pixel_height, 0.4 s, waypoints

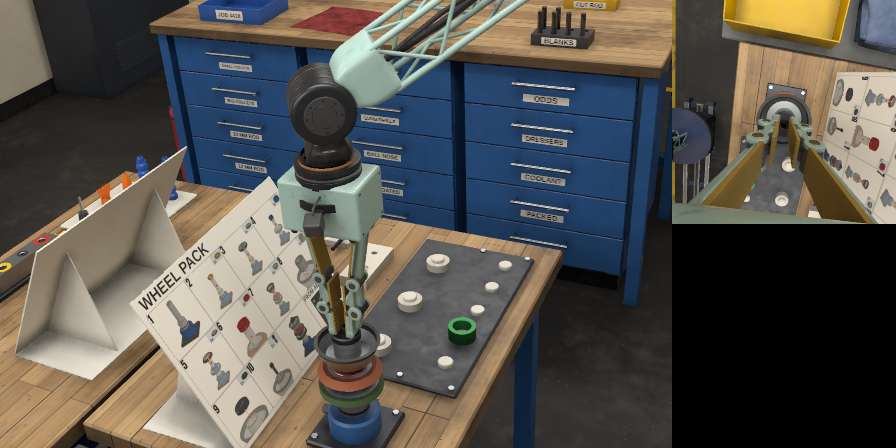R -56 762 1032, 0 100 0, -90 0 43, 14. Camera 977, -5 50 86, 100 9 0

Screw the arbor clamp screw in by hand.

R344316216500577500493
